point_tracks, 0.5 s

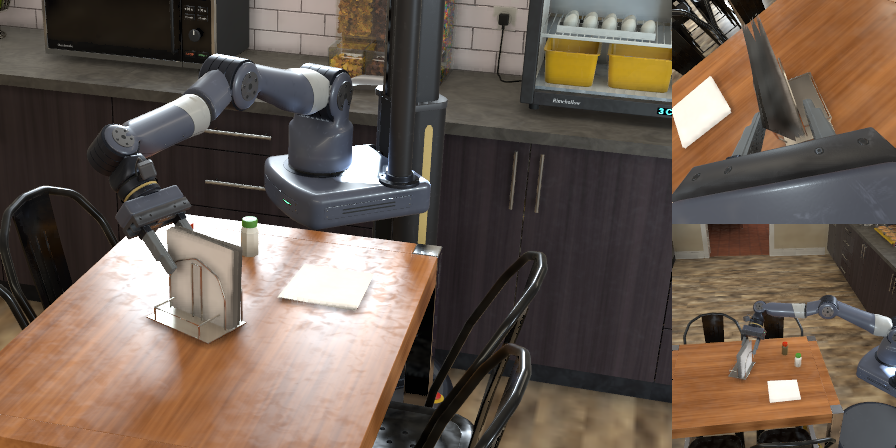R -246 57 1781, 56 80 -21, -67 29 -69, 52. Camera 846, 3 -92 -39
0: (144.6, 199.0, 1.806)
1: (200.0, 251.3, 1.806)
2: (165.9, 265.1, 1.756)

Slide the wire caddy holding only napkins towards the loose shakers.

0: (144.7, 199.2, 1.806)
1: (196.1, 253.1, 1.800)
2: (170.2, 263.7, 1.762)
